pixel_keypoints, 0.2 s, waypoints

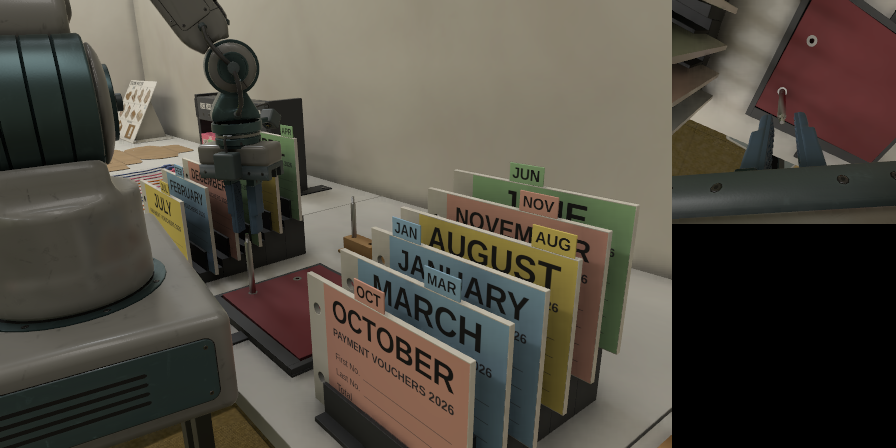R -131 0 786, 5 95 31, 93 7 -35, 19. Base. Camera 364, -5 -95 -31

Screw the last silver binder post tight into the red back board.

R419352512414472510438472514 B500500500
